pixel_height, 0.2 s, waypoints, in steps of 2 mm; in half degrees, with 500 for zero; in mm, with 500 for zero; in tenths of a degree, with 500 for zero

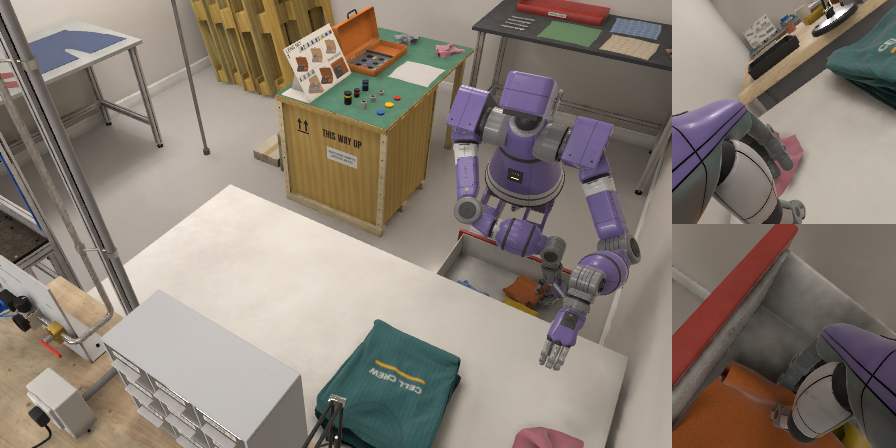R 685 1366 1153, -37 90 24, 75 44 -50, 1, tips 16 42 122, 21 59 125, 5 58 124, -13 56 122. L 530 1145 755, -14 97 -21, 54 25 80, 31, tips 15 -24 124, 21 -70 125, 4 -70 125, -13 -71 122. Base. Camera 2067, -1 67 75, 100 2 0

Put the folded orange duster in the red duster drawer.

R540293350500500500499t500503498i499496498m500501500r500503500 L546356461500500500501t500500500i500500500m500501500r500500500 B500500500
